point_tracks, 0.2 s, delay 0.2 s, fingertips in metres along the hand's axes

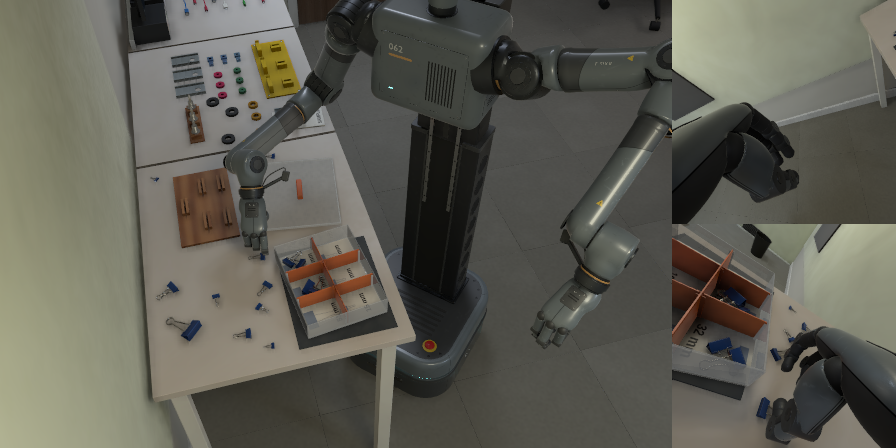R -194 54 1738, 4 67 74, 1 74 -67, 20, tips 17 21 107, 26 71 109, 6 44 74, -13 40 66. L 420 214 1304, 2 66 75, 75 -51 43, 15, tips 17 -31 123, 25 -63 125, 6 -63 125, -13 -41 67. Base. Camera 1383, -3 -67 -74
0: (256.1, 212.5, 1.649)
1: (262.3, 237.9, 1.751)
2: (261.3, 249.3, 1.724)
3 thumb: (0.017, 0.021, 0.107)
4 index: (0.026, 0.071, 0.109)
5 middle: (0.006, 0.044, 0.074)
6 ring: (-0.013, 0.040, 0.066)
10: (561.1, 296.1, 1.213)
11: (552.2, 325.8, 1.311)
12: (541.4, 336.1, 1.296)
13 thumb: (0.017, -0.031, 0.123)
14 index: (0.025, -0.063, 0.125)
15 middle: (0.006, -0.063, 0.125)
16 ring: (-0.013, -0.041, 0.067)
base: (0.000, 0.000, 0.000)

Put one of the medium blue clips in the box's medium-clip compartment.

0: (253.5, 211.8, 1.660)
1: (260.1, 236.3, 1.764)
2: (258.0, 248.2, 1.737)
3 thumb: (0.018, 0.020, 0.107)
4 index: (0.026, 0.072, 0.108)
5 middle: (0.006, 0.044, 0.075)
6 ring: (-0.013, 0.040, 0.067)
10: (561.1, 296.1, 1.213)
11: (552.2, 325.9, 1.311)
12: (541.4, 336.2, 1.296)
